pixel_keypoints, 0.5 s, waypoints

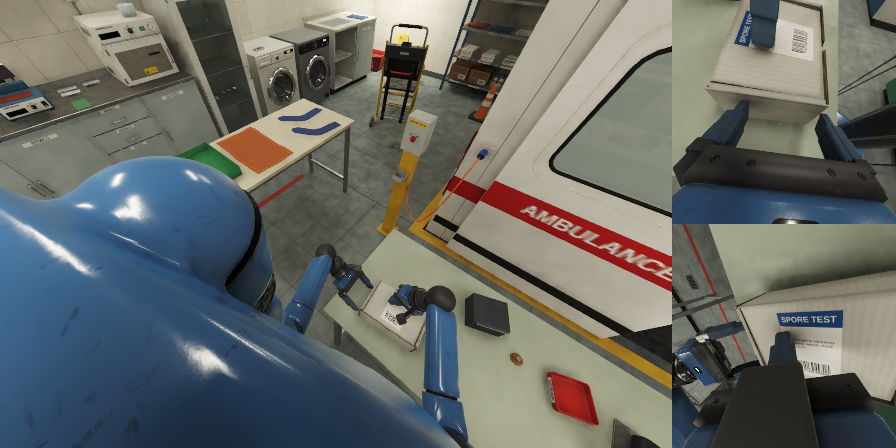R 207 276 813, -36 31 88, 70 71 4, 0. L 100 276 855, 61 75 24, -60 64 -48, 94. Base. Camera 920, 0 -60 -80

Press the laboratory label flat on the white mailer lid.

R573607513549605511553611511 L507573500517625500534590499 B500500500
